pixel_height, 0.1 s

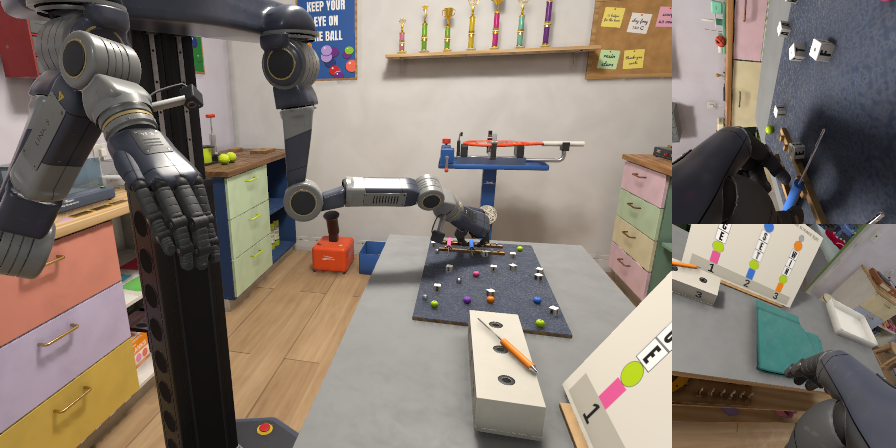R -189 162 493, 0 100 0, 75 0 -66, 96, tips 15 -12 123, 21 106 124, 4 106 125, -13 107 122, -28 104 102. L 362 380 1113, 18 74 65, -96 0 27, 13, tips 15 -27 125, 15 -66 126, 7 -44 74, -10 -40 66, -22 -39 60. Base. Camera 412, 0 28 96, 100 2 0

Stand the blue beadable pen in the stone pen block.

R180242250 L471243027500500500499t500499500i500500500m500500500r500500500l500500500 B500500500
